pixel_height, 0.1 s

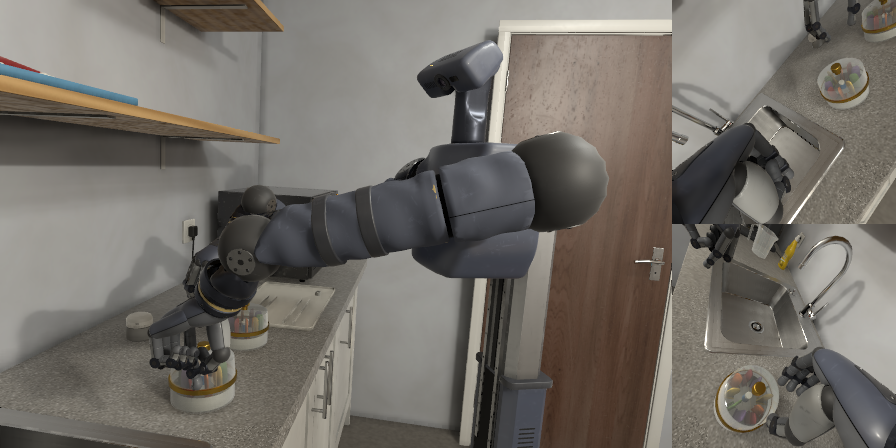R -223 278 833, 1 100 -4, -71 -2 -70, 37, tips 15 21 124, 21 73 125, 4 73 125, -13 73 121, -28 75 109. L -168 290 538, 1 100 0, 86 0 -51, 0, tips 21 -44 80, 17 -48 124, 6 -44 74, -10 -40 66, -23 -38 60. Base. Camera 463, 1 13 99, 100 -5 0

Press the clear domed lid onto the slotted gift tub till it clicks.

R226283210500500500499t500500500i500500500m500500500r500500500l500500500 L196380173500500500500t500500500i500500500m500500500r500501500l500500500 B500500500
